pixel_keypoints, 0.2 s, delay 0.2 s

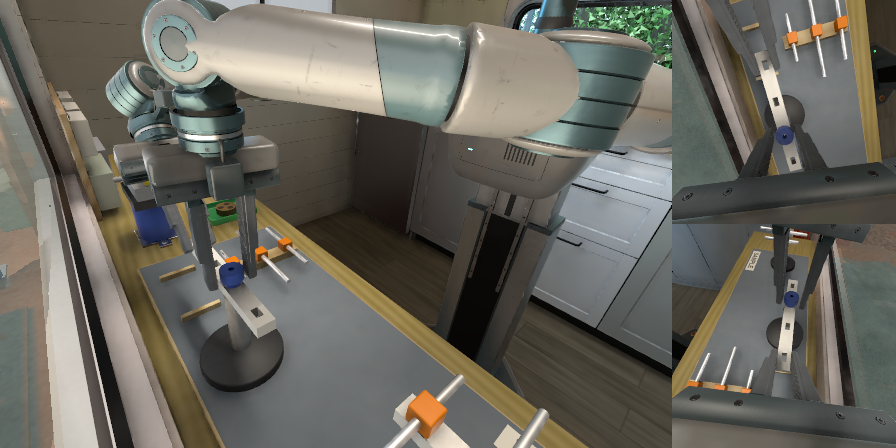R -216 27 511, 38 93 -3, -77 29 -57, 24. L -136 62 421, -5 87 49, 84 -23 49, 39. Base. Camera 436, 5 -87 -49

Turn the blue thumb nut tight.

R335421498369522487356528513 L383442497401550524387592471 B500500500
